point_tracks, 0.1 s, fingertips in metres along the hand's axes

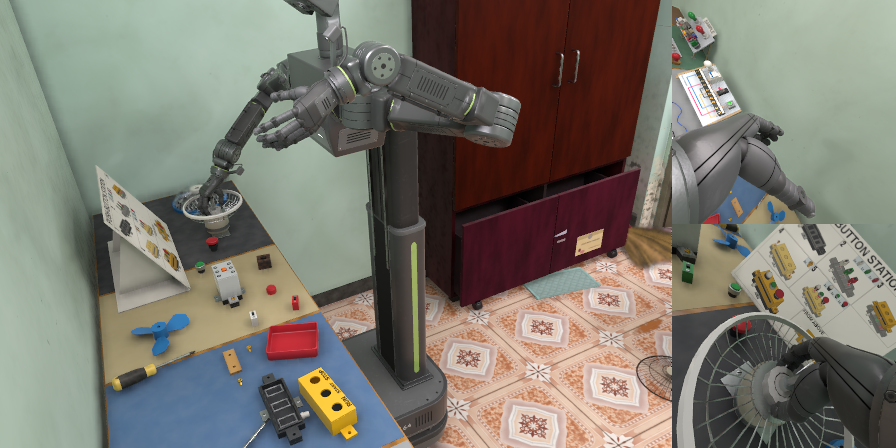R -408 -47 1803, 10 87 49, -77 38 -51, 40, tips 4 14 104, 22 65 105, 6 68 105, -8 36 47, -18 35 43. L -115 -186 908, -91 11 41, 18 -77 62, 81, tips 13 10 103, 18 -89 104, 3 -89 105, -11 -90 102, -24 -88 86. Base. Camera 891, -9 -87 -49
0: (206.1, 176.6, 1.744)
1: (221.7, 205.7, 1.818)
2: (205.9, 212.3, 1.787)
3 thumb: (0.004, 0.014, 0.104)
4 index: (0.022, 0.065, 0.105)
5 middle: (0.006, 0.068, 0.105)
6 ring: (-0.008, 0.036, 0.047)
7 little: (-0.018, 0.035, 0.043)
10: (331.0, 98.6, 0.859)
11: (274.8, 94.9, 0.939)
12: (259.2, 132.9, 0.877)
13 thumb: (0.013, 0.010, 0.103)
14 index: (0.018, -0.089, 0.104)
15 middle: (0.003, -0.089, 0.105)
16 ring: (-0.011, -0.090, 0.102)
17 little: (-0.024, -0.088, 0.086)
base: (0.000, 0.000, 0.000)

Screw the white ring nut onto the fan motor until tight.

0: (206.0, 176.6, 1.745)
1: (219.5, 206.3, 1.817)
2: (208.0, 211.6, 1.791)
3 thumb: (0.023, 0.047, 0.093)
4 index: (0.018, 0.049, 0.102)
5 middle: (0.005, 0.050, 0.100)
10: (329.5, 98.5, 0.860)
11: (273.5, 94.9, 0.940)
12: (257.8, 132.8, 0.878)
